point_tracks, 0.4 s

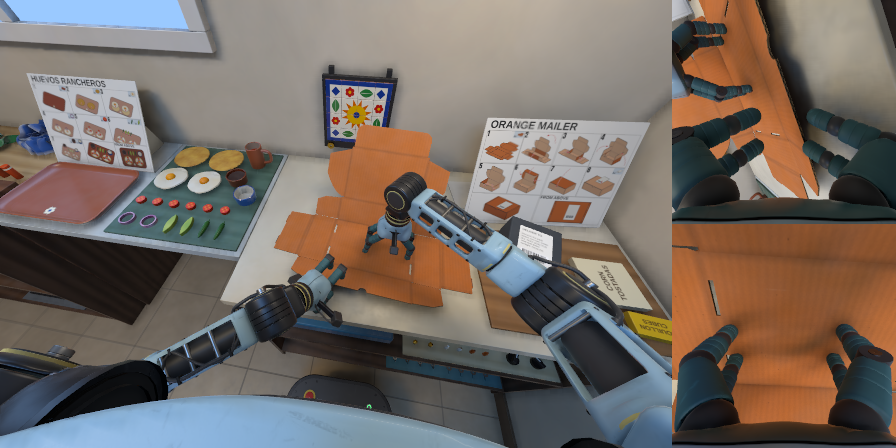R 148 67 664, 1 61 79, -98 -14 12, 102, tips 19 -56 131, 19 62 131, -19 58 131, -19 -57 132. L -8 137 580, 45 -5 89, -48 83 28, 40, tips 19 28 112, 19 -28 113, -19 -29 113, -19 27 111. Base. Head 8 52. Camera 579, 0 -62 -79
0: (395.0, 220.7, 0.569)
1: (408.6, 249.9, 0.657)
2: (365.6, 243.2, 0.672)
3: (0.019, -0.056, 0.131)
4: (0.019, 0.062, 0.131)
5: (-0.019, 0.058, 0.131)
6: (-0.019, -0.057, 0.132)
10: (304.7, 293.1, 0.473)
11: (326.1, 287.1, 0.588)
12: (337.6, 268.6, 0.571)
13: (0.019, 0.028, 0.112)
14: (0.019, -0.028, 0.113)
15: (-0.019, -0.029, 0.113)
16: (-0.019, 0.027, 0.111)
base: (0.000, 0.000, 0.000)
head: (0.140, 0.907)

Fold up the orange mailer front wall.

0: (393.5, 224.5, 0.580)
1: (408.0, 252.5, 0.666)
2: (366.2, 247.5, 0.682)
3: (0.019, -0.057, 0.131)
4: (0.019, 0.059, 0.132)
5: (-0.019, 0.057, 0.132)
10: (328.1, 296.4, 0.477)
11: (327.5, 283.3, 0.600)
12: (340.7, 265.2, 0.589)
15: (-0.019, -0.028, 0.113)
16: (-0.019, 0.027, 0.112)
head: (0.137, 0.908)
